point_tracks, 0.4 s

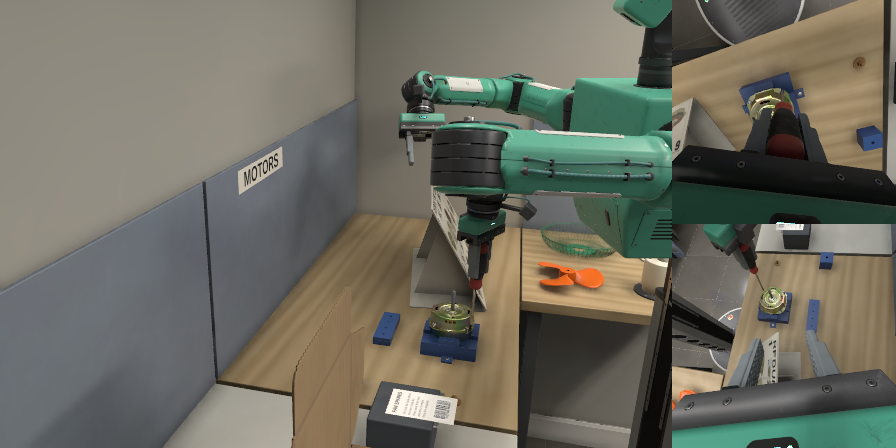R 213 -156 1536, 0 92 -40, -100 -1 -1, 50. L 296 94 1312, 0 95 32, -68 23 -69, 29. Base. Camera 1563, 0 -95 -32
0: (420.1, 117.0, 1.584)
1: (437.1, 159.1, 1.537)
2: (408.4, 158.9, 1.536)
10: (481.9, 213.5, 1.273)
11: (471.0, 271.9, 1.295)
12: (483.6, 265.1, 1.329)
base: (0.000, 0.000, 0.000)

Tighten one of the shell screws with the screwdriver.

10: (482.3, 206.8, 1.271)
11: (475.2, 263.7, 1.301)
12: (479.8, 260.9, 1.316)
